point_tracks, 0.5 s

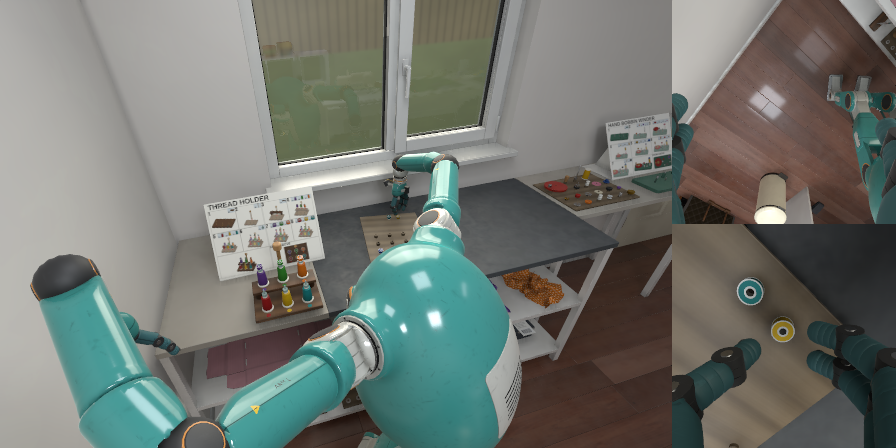R 290 -67 1572, 7 82 57, 64 -48 61, 32, tips 0 -25 146, 12 24 147, -12 24 147. L -353 271 592, 6 83 56, 60 -48 65, 126, tips 0 75 145, 12 -74 147, -12 -74 147. Base. Camera 892, -6 -83 -56
0: (398.6, 185.8, 1.503)
1: (394.5, 211.1, 1.556)
2: (400.4, 206.1, 1.588)
3: (0.000, -0.025, 0.146)
4: (0.012, 0.024, 0.147)
5: (-0.012, 0.024, 0.147)
10: (103.2, 333.7, 0.525)
11: (171.2, 348.1, 0.639)
12: (88.7, 413.0, 0.545)
13: (0.000, 0.075, 0.145)
14: (0.012, -0.074, 0.147)
15: (-0.012, -0.074, 0.147)
base: (0.000, 0.000, 0.000)

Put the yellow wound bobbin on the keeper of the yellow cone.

0: (398.0, 190.1, 1.515)
1: (394.0, 215.1, 1.568)
2: (399.9, 210.0, 1.599)
10: (103.3, 333.7, 0.525)
11: (171.2, 348.1, 0.639)
12: (88.8, 412.9, 0.545)
